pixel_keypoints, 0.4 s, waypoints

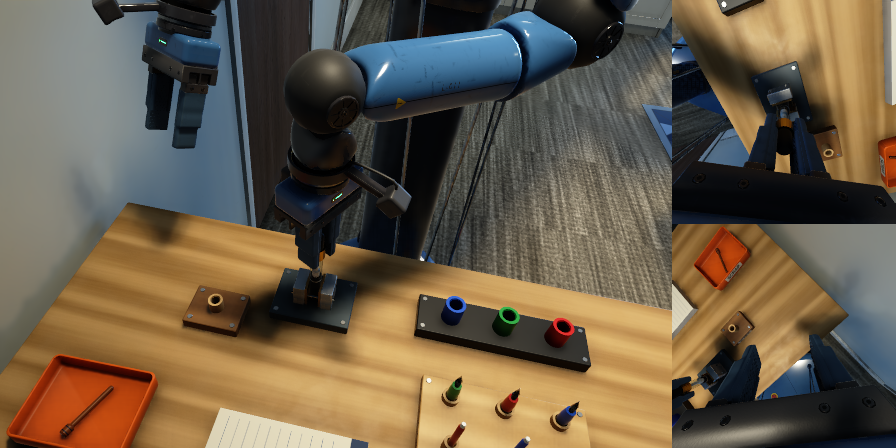R -216 -124 630, -27 88 39, -71 -46 54, 58. L -24 32 605, -6 69 72, -65 52 -55, 20. Base. Camera 580, 6 -69 -73

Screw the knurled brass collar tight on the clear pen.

R348216500 L484430499471537517487538483 B500500500
